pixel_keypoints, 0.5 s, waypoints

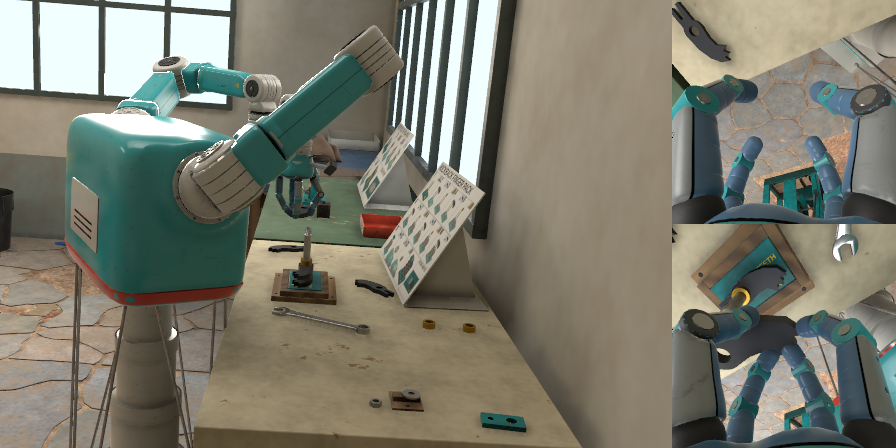R -90 -29 1610, -7 96 26, -98 -2 -19, 28, tips 0 -34 123, 22 0 123, 0 7 123, -15 0 124. L -192 -116 1844, -8 97 23, 39 24 -89, 58, tips 0 35 123, 36 0 123, 0 -36 123, -36 0 123. Base. Camera 549, 8 -97 -23

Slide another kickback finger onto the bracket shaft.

R450403515454485515439484516t500523491i470498482m500475482r532498476 L424355500t500501500i500500500m500500500r500500500 B500500500
